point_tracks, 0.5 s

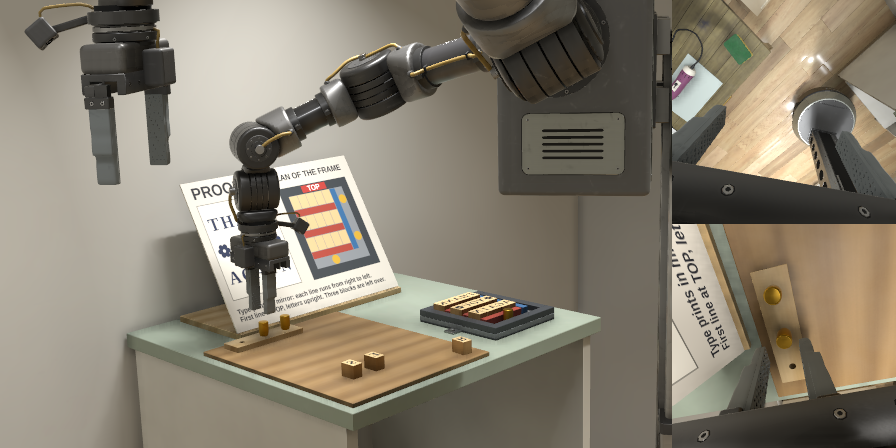R -131 143 1991, 4 98 21, 68 13 -72, 30. L -203 -62 1131, 4 98 21, 26 -21 94, 110. Camera 621, -4 -98 -21
0: (257.7, 237.9, 1.966)
1: (252.2, 301.1, 2.010)
2: (270.1, 306.2, 1.973)
10: (124.6, 41.2, 1.106)
11: (160.3, 151.7, 1.192)
12: (105.1, 172.2, 1.069)

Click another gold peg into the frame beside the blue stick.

0: (259.5, 249.8, 1.971)
1: (253.9, 312.6, 2.014)
2: (271.9, 318.0, 1.978)
10: (124.3, 41.5, 1.106)
11: (160.1, 152.0, 1.192)
12: (104.9, 172.5, 1.069)
